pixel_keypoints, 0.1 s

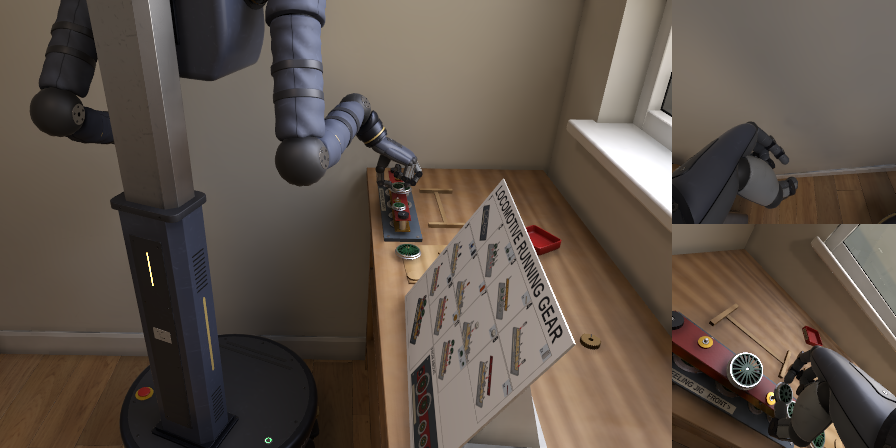R 150 -83 1332, 2 92 40, 100 -1 -3, 16, tips 17 25 107, 17 66 108, 7 45 63, -11 43 56, -22 41 51. L -523 -110 1561, -1 87 48, 38 45 -81, 10, tips 15 -29 124, 15 -64 126, 6 -44 74, -10 -40 66, -22 -39 59. Base. Camera 1418, 1 -87 -49

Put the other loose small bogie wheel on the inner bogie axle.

R563376502557449501566449501t500504497i501494497m500500500r500500500l501499501 L308380500t500500500i500500499m500500499r500500500l500500500
